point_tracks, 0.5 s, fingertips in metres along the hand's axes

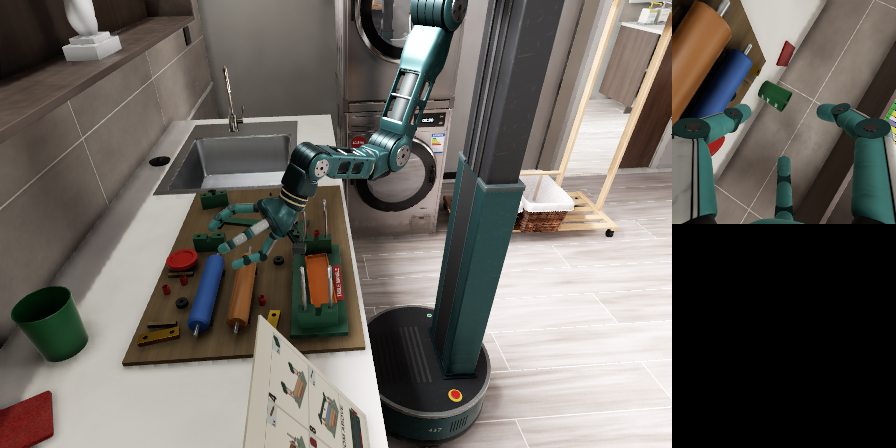R -222 44 827, -83 52 -20, -31 -74 -60, 87, tips 0 -52 153, 45 26 153, -45 26 153. Base. Camera 672, -2 -83 -56
0: (276.6, 214.2, 0.850)
1: (237.7, 262.3, 0.859)
2: (212.6, 225.1, 0.795)
3 thumb: (0.000, -0.052, 0.153)
4 index: (0.045, 0.026, 0.153)
5 middle: (-0.045, 0.026, 0.153)
base: (0.000, 0.000, 0.000)

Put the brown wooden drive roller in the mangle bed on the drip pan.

0: (271.3, 217.6, 0.842)
1: (234.3, 269.1, 0.843)
2: (231.0, 253.3, 0.745)
